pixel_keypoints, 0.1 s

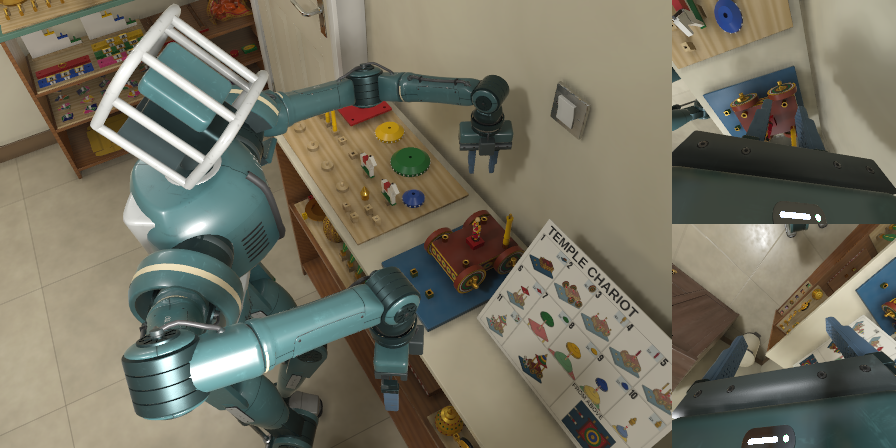R 92 230 972, 9 65 76, 11 -76 64, 110. L 336 -132 1409, 9 64 76, 99 -1 -11, 34. Base. Camera 1238, -9 -65 -76

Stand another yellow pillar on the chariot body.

R555656500554772500559660500 L631335532640393530615394530 B500500500
